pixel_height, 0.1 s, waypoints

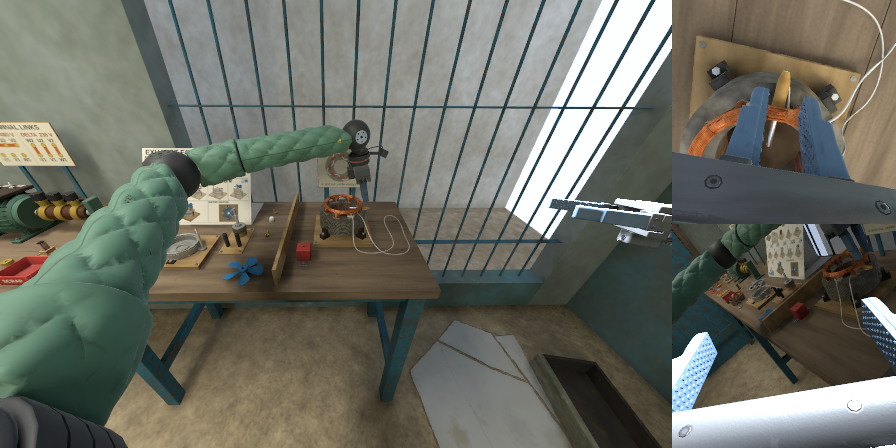R 420 189 354, -87 7 49, 49 29 82, 110. L 104 343 722, 21 98 0, 2 0 -100, 24. Camera 492, 0 54 84, 100 -1 0

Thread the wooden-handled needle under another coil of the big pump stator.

R569207303500500500500 L365200129501500500500
